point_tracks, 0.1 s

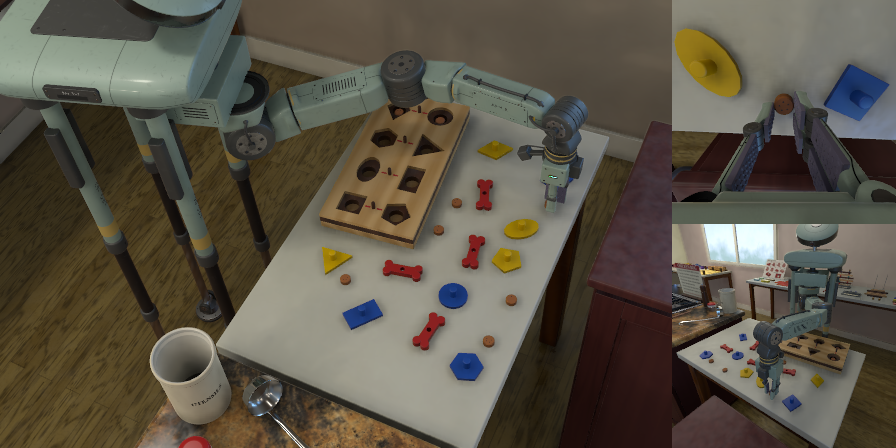R 471 -52 1872, 11 62 78, 41 -74 53, 21. Base. Camera 1501, -10 -62 -78
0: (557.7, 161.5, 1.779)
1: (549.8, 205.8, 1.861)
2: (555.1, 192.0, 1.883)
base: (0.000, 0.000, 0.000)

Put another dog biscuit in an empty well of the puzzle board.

0: (546.7, 150.1, 1.774)
1: (539.5, 194.2, 1.858)
2: (544.2, 182.3, 1.877)
